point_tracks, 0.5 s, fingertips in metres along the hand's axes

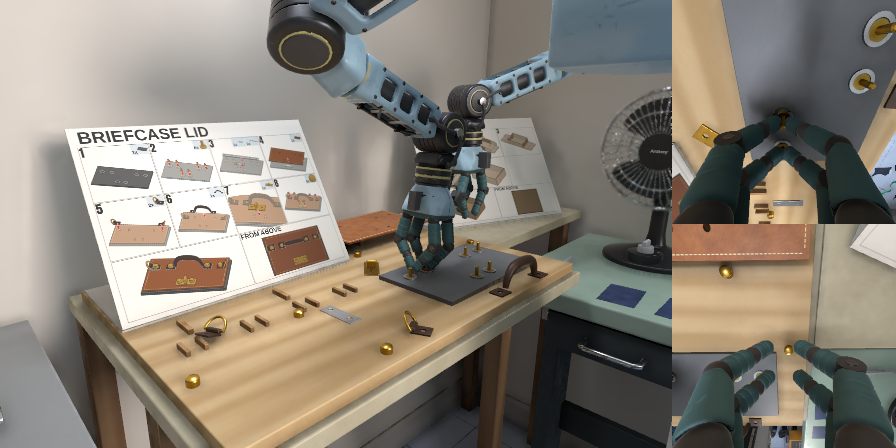R 269 -32 972, 1 97 25, 75 -18 64, 20, tips 19 -18 131, 19 18 131, -19 18 131, -19 -18 131. L 147 66 789, -10 98 15, 66 18 -72, 1, tips 18 8 130, 19 -10 132, -19 -6 130, -19 5 130. Base. Camera 314, -1 -97 -26
0: (465.3, 151.0, 0.942)
1: (456.4, 209.4, 0.959)
2: (467.1, 206.5, 0.985)
3 thumb: (0.019, -0.018, 0.131)
4 index: (0.019, 0.018, 0.131)
5 middle: (-0.019, 0.018, 0.131)
6 ring: (-0.019, -0.018, 0.131)
10: (429.5, 192.1, 0.770)
11: (425.1, 262.7, 0.781)
12: (415.4, 259.8, 0.796)
13 thumb: (0.018, 0.008, 0.130)
14 index: (0.019, -0.010, 0.132)
15 middle: (-0.019, -0.006, 0.130)
16 ring: (-0.019, 0.005, 0.130)
base: (0.000, 0.000, 0.000)

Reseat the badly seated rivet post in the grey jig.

0: (465.4, 151.0, 0.942)
1: (456.5, 209.4, 0.959)
2: (467.2, 206.5, 0.985)
3 thumb: (0.019, -0.019, 0.131)
10: (436.6, 191.3, 0.784)
11: (425.6, 260.7, 0.782)
12: (416.3, 258.0, 0.797)
13 thumb: (0.018, 0.001, 0.128)
14 index: (0.019, 0.002, 0.127)
15 middle: (-0.019, 0.001, 0.126)
16 ring: (-0.019, -0.002, 0.127)
